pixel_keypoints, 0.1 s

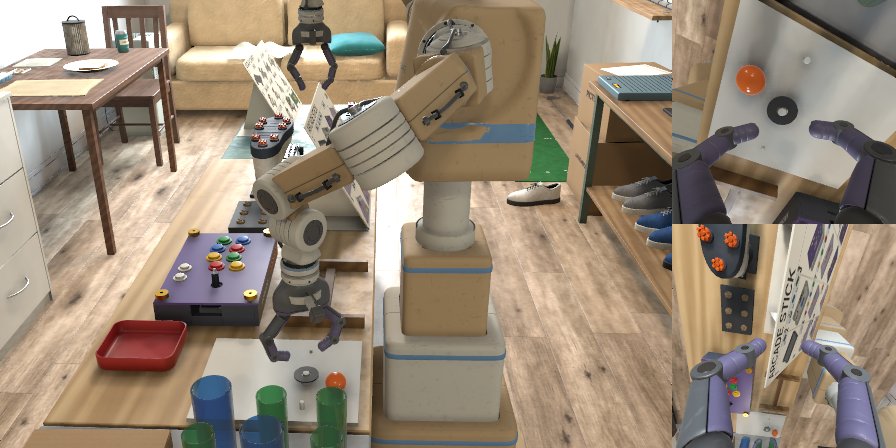R -54 -338 1702, 2 90 43, 100 -6 7, 38, tips 0 -27 146, 0 27 147. L -52 216 1156, 2 90 43, -92 19 -35, 48, tips 0 33 130, 0 -32 131. Base. Camera 749, -2 -90 -43

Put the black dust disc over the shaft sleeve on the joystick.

R475215500t500500500i500500500 L466614509451714509486699508t500500500i500500500 B500500500
